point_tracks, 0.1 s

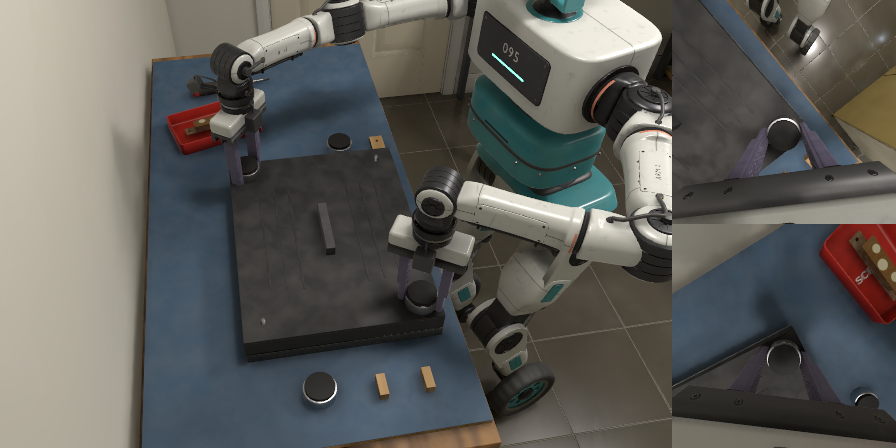R -189 -115 1365, 0 67 74, 44 -66 61, 57. L 151 128 1145, -1 68 74, 92 29 -26, 57. Base. Camera 1020, 1 -67 -74
0: (238.8, 123.0, 1.276)
1: (235.1, 179.4, 1.342)
2: (254.4, 157.0, 1.388)
10: (428.1, 251.7, 1.057)
11: (441.6, 302.4, 1.136)
12: (399.8, 288.6, 1.155)
base: (0.000, 0.000, 0.000)

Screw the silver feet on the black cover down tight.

0: (238.6, 123.0, 1.276)
1: (235.6, 177.9, 1.345)
2: (253.5, 158.4, 1.385)
10: (428.2, 251.8, 1.057)
11: (439.1, 302.1, 1.136)
12: (402.4, 289.1, 1.155)
